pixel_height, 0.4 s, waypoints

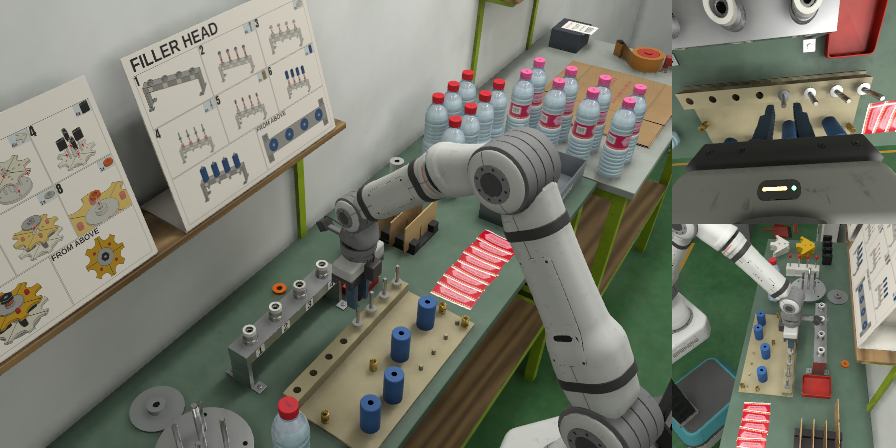R 34 965 961, 0 100 0, 60 0 80, 26. Base. Camera 1084, -1 63 78, 100 1 0

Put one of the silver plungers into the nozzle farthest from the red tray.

R357310081500500500500
